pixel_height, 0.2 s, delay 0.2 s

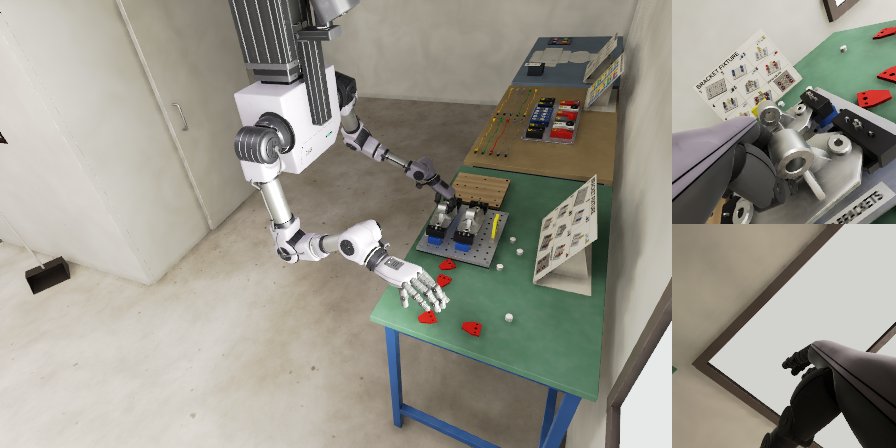R 114 747 646, 35 84 -42, 70 -53 -48, 96, tips 15 -12 123, 26 105 124, 5 106 125, -16 106 122, -40 102 103. L 351 1062 1438, 0 100 0, -84 0 54, 12, tips 15 -33 124, 22 -60 125, 5 -59 125, -12 -43 56, -28 -40 51. Base. Camera 1152, -8 60 80, 99 13 0

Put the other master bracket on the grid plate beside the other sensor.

R422301405 L444209090498500501488t505463481i498520491m500518491r500500500l500500500 B500500500
